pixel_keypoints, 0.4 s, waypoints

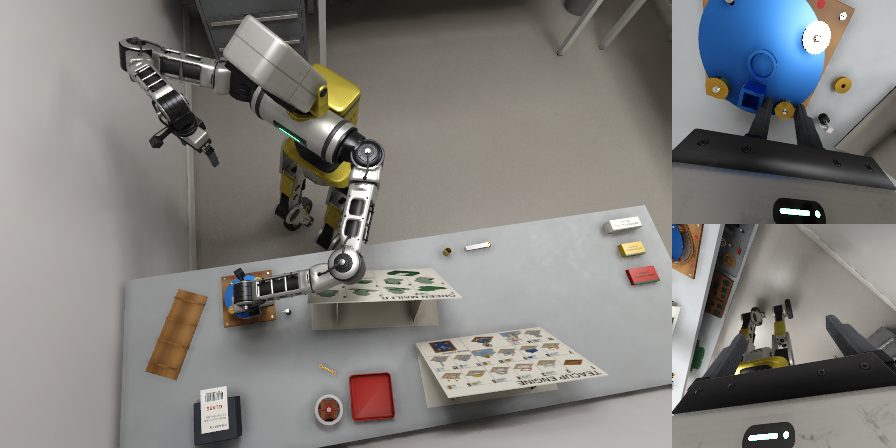R -398 -211 1147, -1 36 93, -80 -56 21, 110. L -247 263 1252, -1 36 93, 97 -22 10, 31. Base. Camera 1329, 2 -36 -93

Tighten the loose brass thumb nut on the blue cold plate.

R350355500380409500348375500 L415611499426610504418632494 B500500500
